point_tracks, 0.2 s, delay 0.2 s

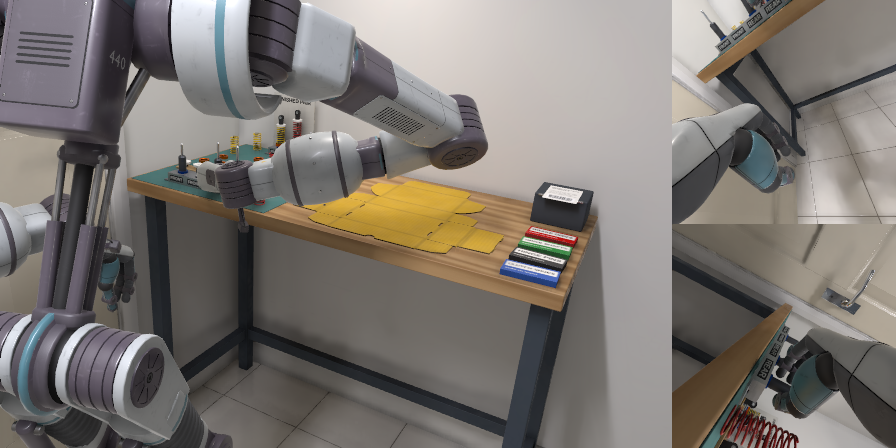R -249 -123 1438, 29 -21 94, -95 -14 26, 26, tips 21 34 154, 34 81 155, 9 81 155. L -478 163 1278, -6 93 37, -19 35 -92, 20, tips 22 -38 153, 30 -78 154, 6 -78 154. Base. Camera 1333, 6 -93 -36
0: (210.0, 179.9, 1.325)
1: (242.4, 174.3, 1.432)
2: (225.3, 172.1, 1.444)
3: (0.021, 0.034, 0.154)
4: (0.034, 0.081, 0.155)
5: (0.009, 0.081, 0.155)
10: (112.0, 247.5, 1.235)
11: (111.6, 301.9, 1.260)
12: (121.2, 293.4, 1.297)
13: (0.022, -0.038, 0.153)
14: (0.030, -0.078, 0.154)
15: (0.006, -0.078, 0.154)
base: (0.000, 0.000, 0.000)

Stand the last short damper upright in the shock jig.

0: (204.7, 167.9, 1.296)
1: (238.1, 163.6, 1.402)
2: (220.8, 161.4, 1.415)
3: (0.021, 0.035, 0.154)
10: (112.1, 247.4, 1.234)
11: (111.6, 301.9, 1.260)
12: (121.3, 293.3, 1.297)
14: (0.030, -0.078, 0.155)
15: (0.006, -0.079, 0.154)
